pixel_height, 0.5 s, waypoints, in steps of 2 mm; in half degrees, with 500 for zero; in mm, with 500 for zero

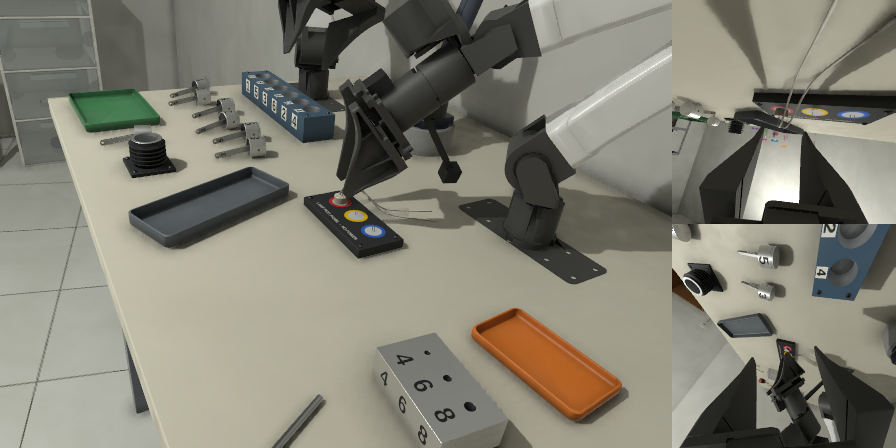R -27 190 823, -4 84 -54, 73 39 56, 75. L 42 298 618, -76 64 -12, 15 -1 -99, 48. Camera 1143, 4 51 86, 100 -9 0

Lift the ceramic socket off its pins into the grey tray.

L342190414501500503483
